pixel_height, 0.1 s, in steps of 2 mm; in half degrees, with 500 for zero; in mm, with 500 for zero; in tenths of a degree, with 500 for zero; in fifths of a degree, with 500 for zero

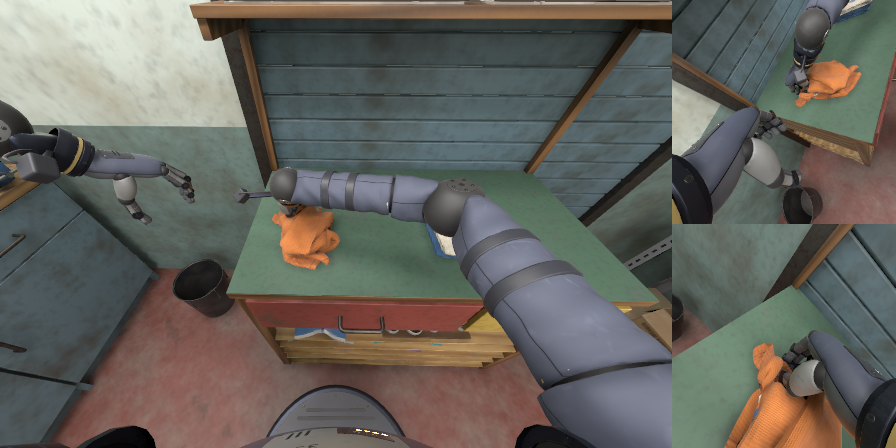R -134 477 471, 0 100 0, -19 -1 98, 0, tips 15 46 121, 18 60 125, 4 58 124, -12 55 122, -28 57 109. L -345 311 339, 0 100 0, -66 0 -75, 68, tips 15 -5 124, 21 -88 125, 4 -88 125, -12 -89 121, -27 -90 109. Base. Head 0 47. Camera 1294, 0 73 68, 100 0 0

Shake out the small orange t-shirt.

R290216409t505527484i502479492m501492497r500500500l500500500 L166205492t500500500i500500500m500499500r500500500 B500500500
